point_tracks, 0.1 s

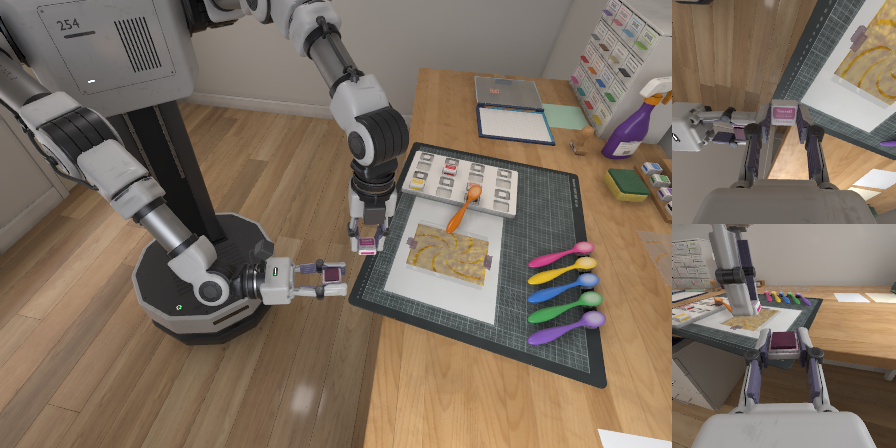R 4 99 637, 100 -3 3, 4 72 -70, 32. L 57 32 649, 0 70 71, 100 -2 3, 32. Camera 601, 0 -69 -72
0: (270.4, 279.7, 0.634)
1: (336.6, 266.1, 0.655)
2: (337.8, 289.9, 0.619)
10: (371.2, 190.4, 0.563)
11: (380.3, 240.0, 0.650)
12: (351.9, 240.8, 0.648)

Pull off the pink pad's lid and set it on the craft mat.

0: (270.5, 279.7, 0.634)
1: (336.7, 266.7, 0.654)
2: (337.8, 289.1, 0.620)
10: (386.8, 195.9, 0.607)
11: (391.6, 241.4, 0.694)
12: (369.2, 242.1, 0.693)
